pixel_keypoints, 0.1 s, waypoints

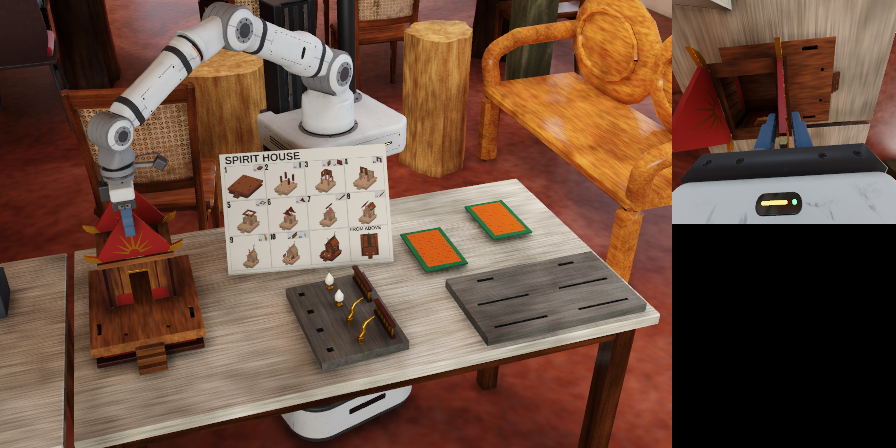R -443 7 1631, 2 85 52, 29 50 -82, 22. Base. Camera 1105, -2 -85 -52

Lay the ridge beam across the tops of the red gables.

R284423497292490497294504497 B500500500
